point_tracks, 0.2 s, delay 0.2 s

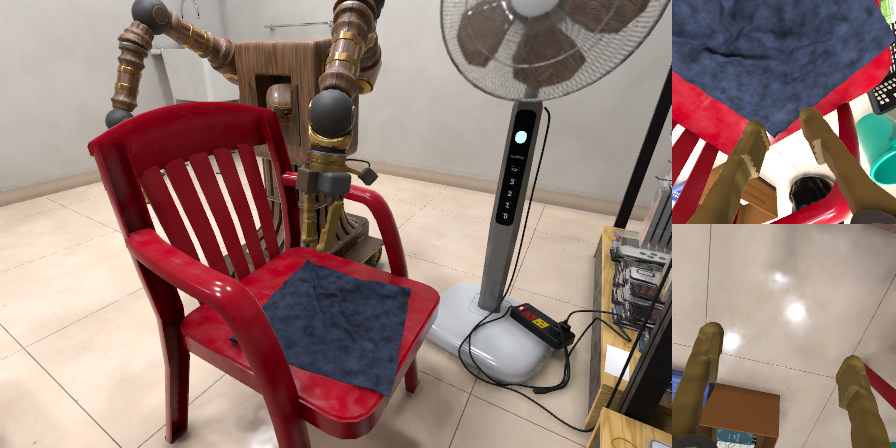R -577 -84 1066, 0 91 42, 83 23 -50, 100. L -32 26 629, -12 95 28, 62 29 -73, 30. Camera 826, 0 -91 -42
0: (128.2, 154.1, 1.015)
1: (127.0, 190.6, 1.096)
2: (149.9, 198.6, 1.035)
10: (324.6, 169.0, 0.596)
11: (325.3, 242.8, 0.611)
12: (308.6, 233.6, 0.647)

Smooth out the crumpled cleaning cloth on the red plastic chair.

0: (128.3, 154.1, 1.015)
1: (127.0, 190.6, 1.096)
2: (149.9, 198.6, 1.035)
10: (350.1, 178.4, 0.610)
11: (343.2, 249.3, 0.629)
12: (338.1, 238.5, 0.672)
